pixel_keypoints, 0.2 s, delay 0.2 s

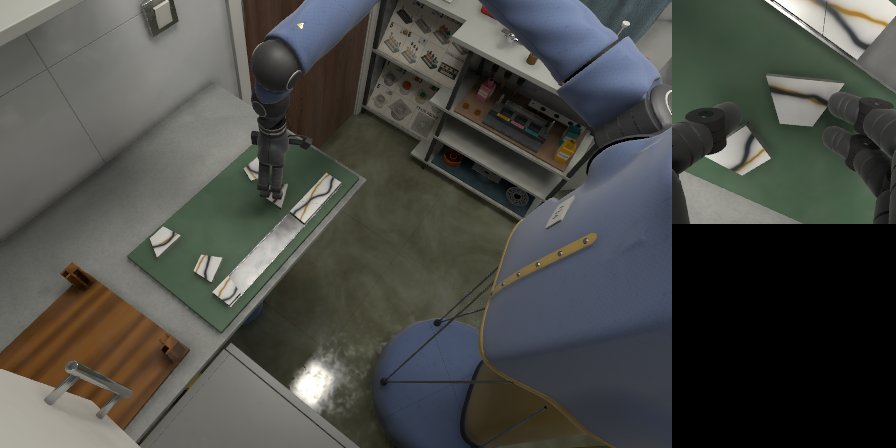R -150 -119 1103, -8 49 87, -13 86 -50, 68, tips 0 -46 177, 15 44 178, -15 44 178. Base. Camera 985, 8 -49 -87

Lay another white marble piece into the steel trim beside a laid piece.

R420365527437398521408425528t500500500i500500500m500500500 B500500500
